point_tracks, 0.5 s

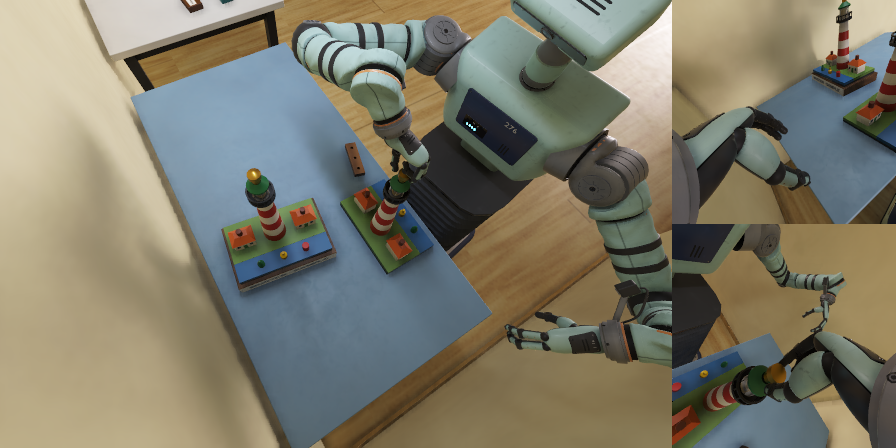R 139 -102 611, -5 39 92, 76 61 -22, 16, tips 13 19 105, 13 59 106, 5 36 62. L 371 193 588, -21 -2 98, 92 -35 20, 59, tips 12 -4 104, 18 -76 105, 4 -75 105. Base. Camera 819, 5 -39 -92
0: (421.9, 133.2, 0.501)
1: (396.2, 167.4, 0.615)
2: (410.8, 177.6, 0.608)
3: (0.013, 0.019, 0.105)
4: (0.013, 0.059, 0.106)
5: (0.005, 0.036, 0.062)
10: (589.1, 347.9, 0.471)
11: (541.2, 313.7, 0.596)
12: (508.9, 330.5, 0.580)
13: (0.012, -0.004, 0.104)
14: (0.018, -0.076, 0.105)
15: (0.004, -0.075, 0.105)
base: (0.000, 0.000, 0.000)

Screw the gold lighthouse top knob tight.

0: (421.9, 133.6, 0.501)
1: (400.1, 169.6, 0.614)
2: (407.0, 176.2, 0.609)
3: (0.015, 0.041, 0.098)
4: (0.016, 0.039, 0.099)
5: (0.005, 0.036, 0.059)
10: (589.2, 348.1, 0.471)
11: (541.3, 313.8, 0.596)
12: (508.9, 330.6, 0.580)
13: (0.012, -0.003, 0.104)
14: (0.018, -0.075, 0.105)
